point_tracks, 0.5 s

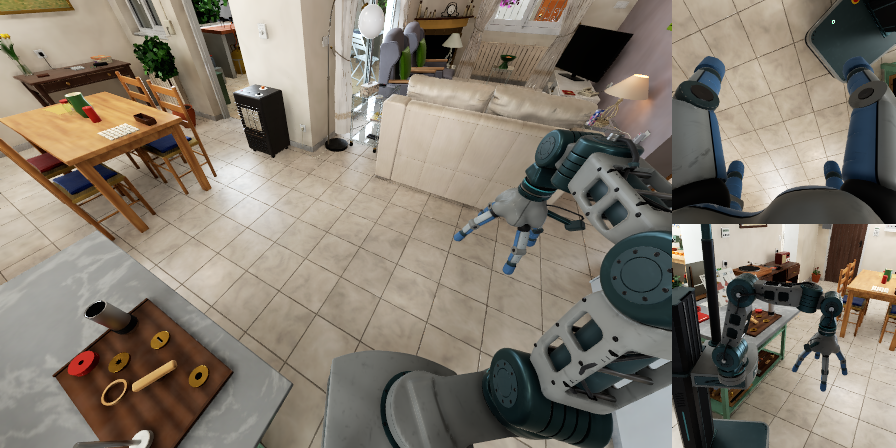R 431 40 609, 0 68 74, -100 -7 7, 160, tips 0 -93 158, 93 0 158, 0 93 158, -93 0 158. Base. Camera 751, 0 -68 -74
0: (520.5, 205.4, 0.521)
1: (528.5, 240.4, 0.603)
2: (459.4, 235.4, 0.615)
3: (0.000, -0.093, 0.158)
4: (0.093, 0.000, 0.158)
5: (0.000, 0.093, 0.158)
6: (-0.093, 0.000, 0.158)
base: (0.000, 0.000, 0.000)

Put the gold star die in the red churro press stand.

0: (519.7, 205.3, 0.522)
1: (527.8, 240.2, 0.604)
2: (458.8, 235.3, 0.616)
base: (0.003, 0.000, 0.102)
